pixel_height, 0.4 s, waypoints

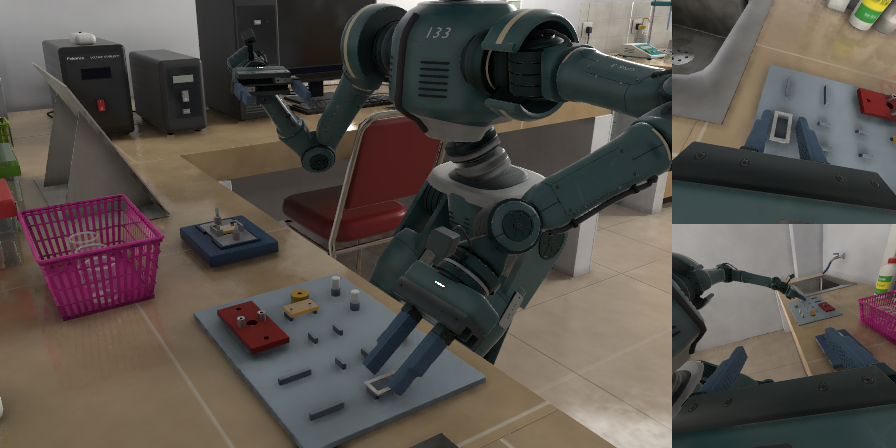R -116 206 1225, 41 20 -89, -90 -3 -43, 110. L 51 390 572, -66 63 -40, -52 0 85, 35. Base. Camera 421, 0 36 93, 100 1 0

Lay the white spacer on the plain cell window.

R277097215 L386370031500500500487 B500500500
